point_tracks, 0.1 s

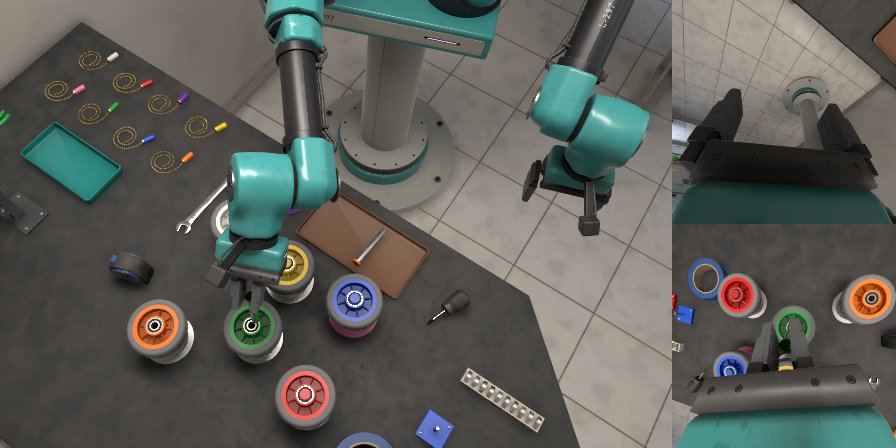R -132 112 849, -14 88 44, -98 -19 8, 17. L 374 -47 946, -1 43 90, -97 -24 10, 94. Camera 1032, 1 -42 -91
0: (253.5, 227.1, 0.796)
1: (259.1, 300.0, 0.848)
2: (235.4, 295.0, 0.851)
10: (588.0, 156.9, 0.837)
11: (524.3, 187.1, 0.952)
12: (592.7, 203.1, 0.940)

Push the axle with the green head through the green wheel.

0: (248.1, 231.1, 0.798)
1: (251.7, 303.1, 0.850)
2: (232.2, 298.9, 0.852)
10: (588.1, 157.0, 0.837)
11: (524.4, 187.1, 0.952)
12: (592.8, 203.1, 0.940)
